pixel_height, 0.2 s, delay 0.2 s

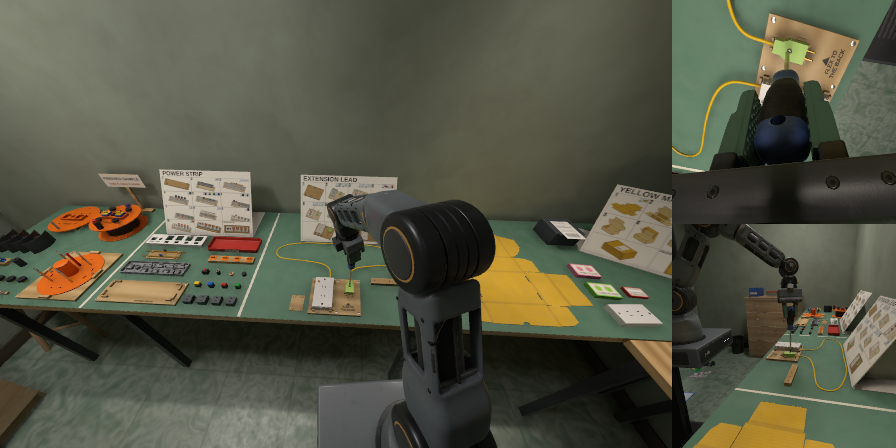R 52 543 479, 17 98 6, 38 0 -93, 31. Base. Camera 745, 0 66 76, 100 0 0

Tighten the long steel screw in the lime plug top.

R351253201499395500491 B500500500
